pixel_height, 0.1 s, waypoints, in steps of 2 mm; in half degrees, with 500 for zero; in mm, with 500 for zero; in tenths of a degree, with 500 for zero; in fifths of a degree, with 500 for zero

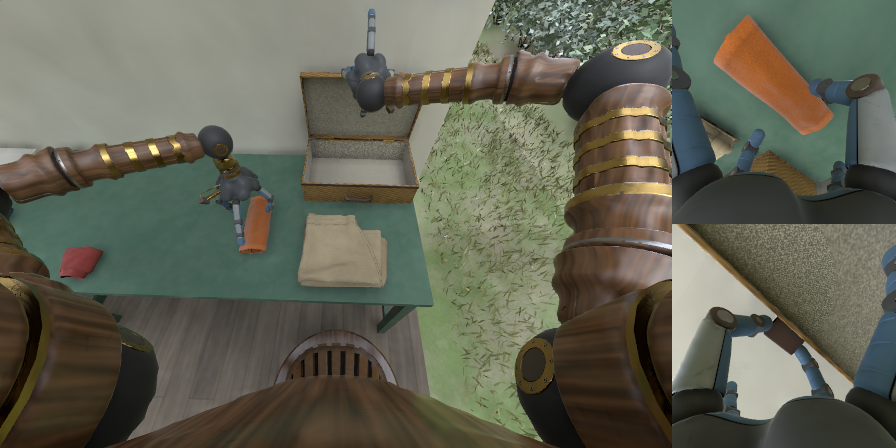R 104 343 857, 4 20 98, -100 0 4, 53, tips 0 -36 177, 139 0 161, 1 37 178, -139 0 162. L -311 649 497, 0 100 0, -100 0 -5, 100, tips 0 59 179, 146 0 157, 0 -60 179, -146 0 157. Base. Head 0 56. Camera 1553, 0 83 55, 100 0 0

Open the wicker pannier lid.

R366068605502501500486t500520491i500500500m499470485r500500500 L250208452500500500499t500500500i500500500m500501500r501500501 B500500500 E501500
